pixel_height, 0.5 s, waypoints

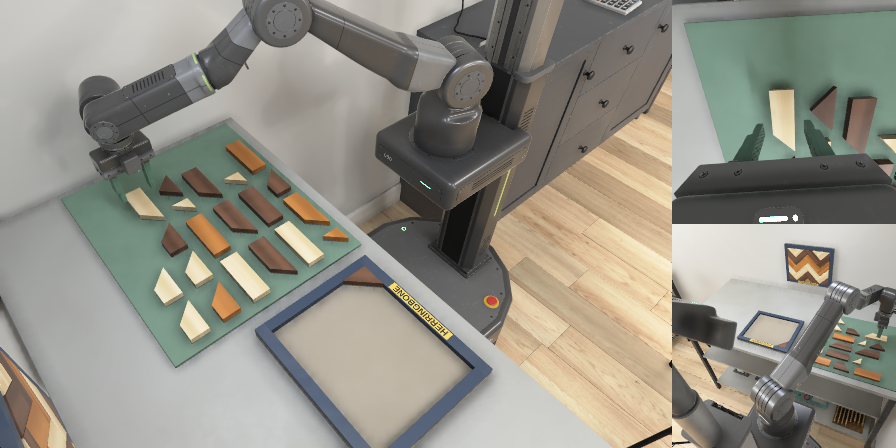R -431 789 811, 1 100 0, 74 0 67, 56. Base. Camera 855, 0 74 67, 100 0 0

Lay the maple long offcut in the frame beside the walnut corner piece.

R139199034500504500500 B500500500
